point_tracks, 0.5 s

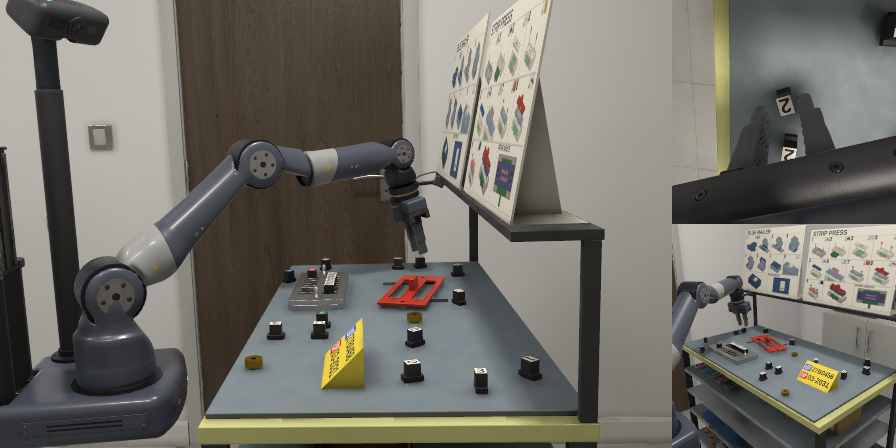R 191 53 1529, 27 94 22, 30 13 -94, 28. Base. Camera 342, -4 -99 -15
0: (405.1, 196.8, 1.503)
1: (413.5, 244.3, 1.551)
2: (422.1, 247.7, 1.506)
base: (0.000, 0.000, 0.000)

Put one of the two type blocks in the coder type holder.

0: (405.9, 205.5, 1.505)
1: (414.3, 252.7, 1.553)
2: (422.9, 256.3, 1.509)
